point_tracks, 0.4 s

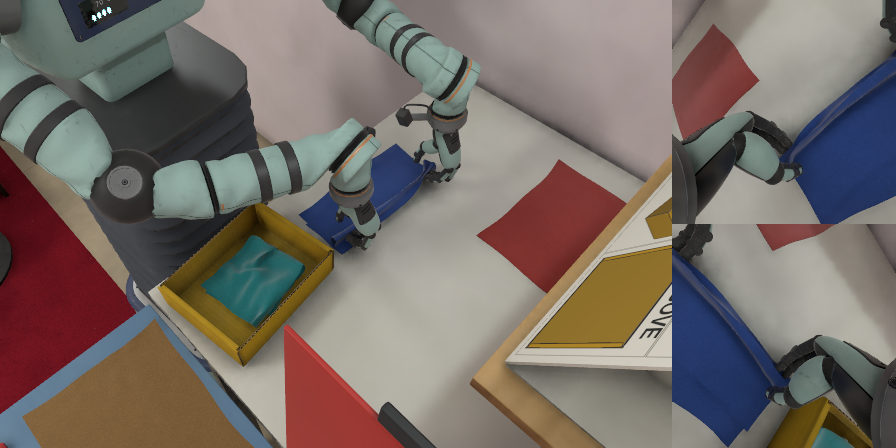R 20 4 905, -38 21 90, 63 77 9, 23, tips 13 22 105, 18 58 105, 4 57 105. L 163 -105 982, -38 21 90, -63 -77 -9, 24, tips 13 -21 105, 18 -58 105, 3 -58 105. Base. Camera 780, -1 -58 -81
0: (379.0, 209.1, 0.797)
1: (338.7, 215.5, 0.903)
2: (354.8, 235.1, 0.907)
3: (0.013, 0.022, 0.105)
4: (0.018, 0.058, 0.105)
5: (0.004, 0.057, 0.105)
10: (462.2, 143.5, 0.874)
11: (416.0, 156.5, 0.980)
12: (430.8, 175.3, 0.984)
13: (0.013, -0.021, 0.105)
14: (0.018, -0.058, 0.105)
15: (0.003, -0.058, 0.105)
base: (0.000, 0.000, 0.000)

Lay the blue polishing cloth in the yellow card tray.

0: (379.7, 208.5, 0.795)
1: (337.3, 213.0, 0.901)
2: (358.8, 238.8, 0.905)
3: (0.013, 0.015, 0.105)
4: (0.018, 0.064, 0.105)
5: (0.004, 0.064, 0.105)
10: (463.1, 142.8, 0.870)
11: (414.9, 154.1, 0.976)
12: (434.6, 178.5, 0.981)
13: (0.012, -0.014, 0.105)
14: (0.018, -0.064, 0.105)
15: (0.003, -0.064, 0.105)
